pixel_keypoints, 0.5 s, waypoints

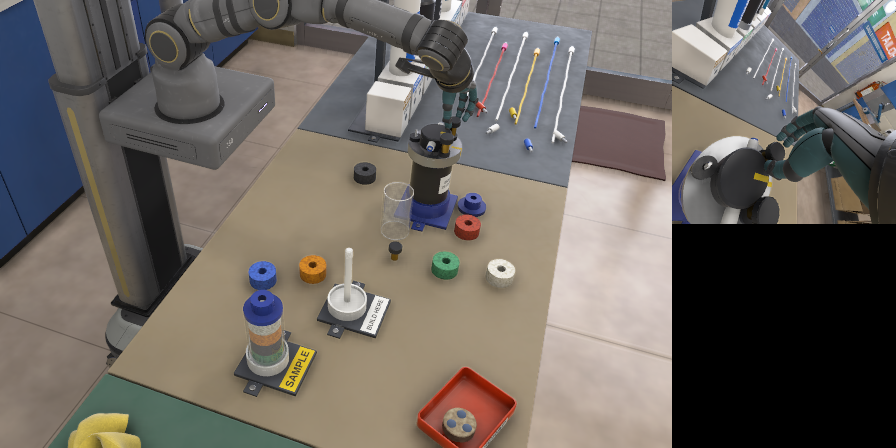R 226 -199 1180, -2 75 66, 66 -49 57, 31, tips 13 17 104, 18 61 105, 4 61 105. Base. Camera 830, 1 -75 -66

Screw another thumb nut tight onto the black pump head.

R626256500610351501622335499t500504500i500496500m500496500 B500500500
